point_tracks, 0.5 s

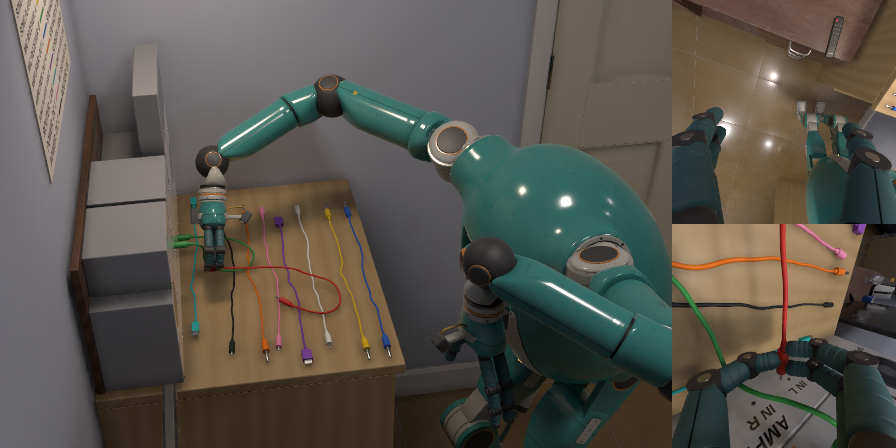R -260 101 2002, 2 99 -11, 22 -11 -97, 4, tips 0 -12 129, 12 9 129, -12 8 131. L 213 244 1449, 1 81 58, -42 -53 74, 126, tips 0 75 145, 12 -74 147, -12 -74 147. Base. Camera 1305, -1 -81 -58
0: (211.5, 214.2, 2.015)
1: (211.2, 271.0, 2.014)
2: (212.2, 270.4, 1.991)
3: (0.000, -0.012, 0.129)
4: (0.012, 0.009, 0.129)
5: (-0.012, 0.008, 0.131)
10: (481.0, 323.6, 1.379)
11: (450.2, 352.7, 1.503)
12: (500.7, 415.1, 1.395)
13: (0.000, 0.075, 0.145)
14: (0.012, -0.074, 0.147)
15: (-0.012, -0.074, 0.147)
base: (0.000, 0.000, 0.000)

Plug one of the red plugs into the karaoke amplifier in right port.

0: (207.4, 215.9, 2.040)
1: (205.3, 272.0, 2.034)
2: (205.7, 271.3, 2.014)
3: (0.000, 0.009, 0.113)
4: (0.012, -0.009, 0.119)
5: (-0.012, -0.012, 0.118)
10: (480.8, 323.7, 1.379)
11: (450.2, 352.8, 1.503)
12: (500.7, 415.2, 1.395)
